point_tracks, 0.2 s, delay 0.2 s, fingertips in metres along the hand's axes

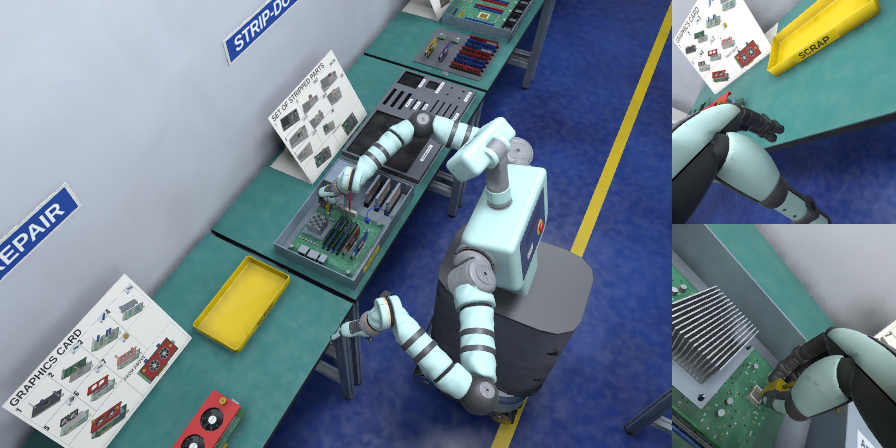R -28 -60 1863, 6 59 81, -87 -36 33, 8, tips 13 29 104, 18 49 105, 3 50 105. L 45 321 1501, 6 59 80, 100 -7 -3, 81, tips 13 10 103, 18 -89 104, 3 -90 105. Base. Camera 1511, -6 -59 -80
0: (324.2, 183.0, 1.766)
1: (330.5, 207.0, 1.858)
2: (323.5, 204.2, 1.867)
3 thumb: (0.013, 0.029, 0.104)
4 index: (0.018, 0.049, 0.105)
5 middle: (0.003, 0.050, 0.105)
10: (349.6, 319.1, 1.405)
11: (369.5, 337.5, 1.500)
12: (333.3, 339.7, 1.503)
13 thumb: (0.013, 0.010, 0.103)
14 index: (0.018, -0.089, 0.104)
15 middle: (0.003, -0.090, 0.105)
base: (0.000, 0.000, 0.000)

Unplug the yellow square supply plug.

0: (328.7, 174.7, 1.785)
1: (333.9, 198.0, 1.879)
2: (328.4, 196.9, 1.884)
3 thumb: (0.015, 0.046, 0.098)
4 index: (0.017, 0.037, 0.101)
5 middle: (0.003, 0.043, 0.102)
10: (349.3, 318.9, 1.406)
11: (369.2, 337.4, 1.500)
12: (333.0, 339.5, 1.504)
